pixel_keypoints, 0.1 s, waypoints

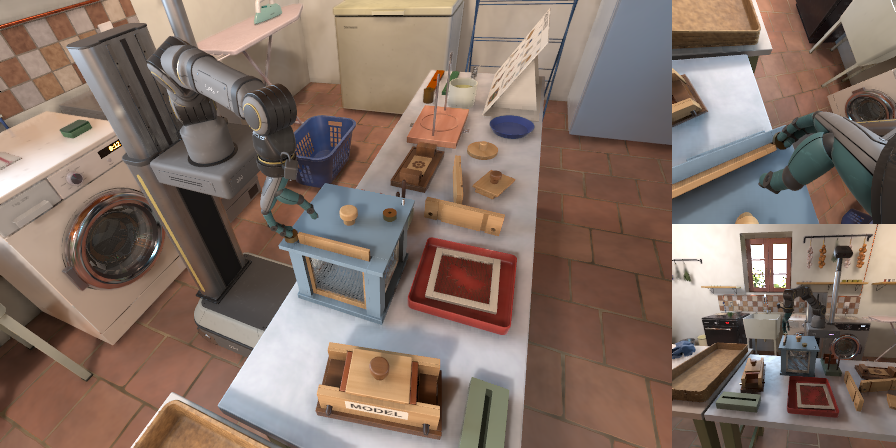R -68 -2 663, 61 58 54, -79 47 38, 48, tips 13 8 105, 20 68 105, 6 69 105. Base. Camera 659, -10 -73 -67

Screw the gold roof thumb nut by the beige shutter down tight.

R417425505478484475447505500t500501500i500513499m499506501 B500500500
